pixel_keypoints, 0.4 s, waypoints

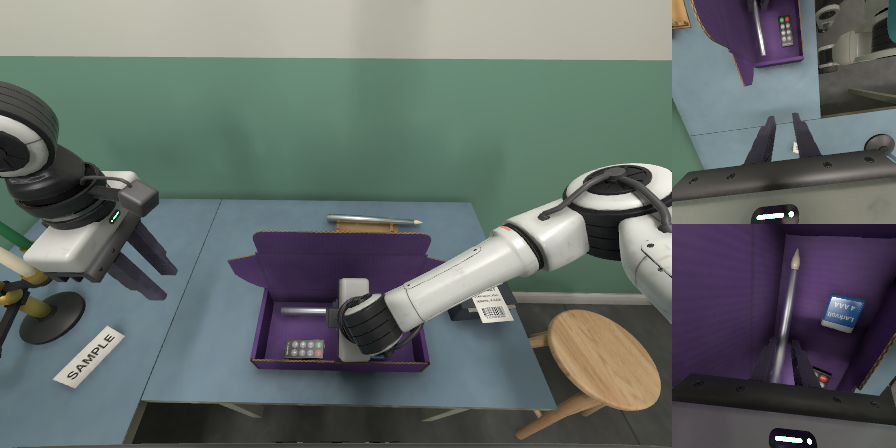R 6 197 598, -16 26 95, -1 96 -27, 26. L -271 88 419, 0 64 77, -2 77 -64, 31. Base. Head 0 50. Camera 1361, 0 -64 -77

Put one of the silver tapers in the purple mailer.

R514634461502610470502649466 L276512500 B500500500 E501500
